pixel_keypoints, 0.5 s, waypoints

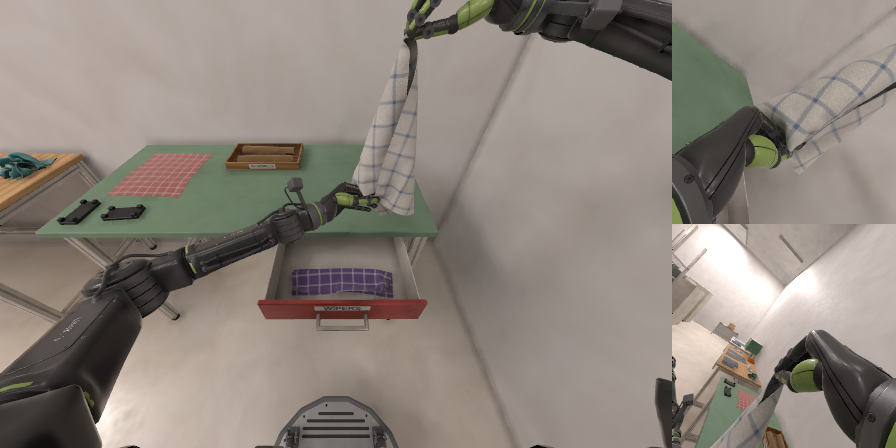R 120 -295 340, -82 34 46, -56 -61 -56, 0, tips 13 44 124, 20 50 125, 3 49 126, -12 47 122, -28 49 110. L 95 -65 552, 100 7 -7, -10 71 -70, 0, tips 13 -42 125, 20 -53 126, 4 -50 125, -12 -47 122, -28 -49 109. Base. Head 0 45. Camera 1419, 0 -70 -71

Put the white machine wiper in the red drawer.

R669122499t505528486i499483492m502491495r500500500l500500500 L461474390515476414513464427t505469485i499519492m501508496r500500500l500500500 B500500500
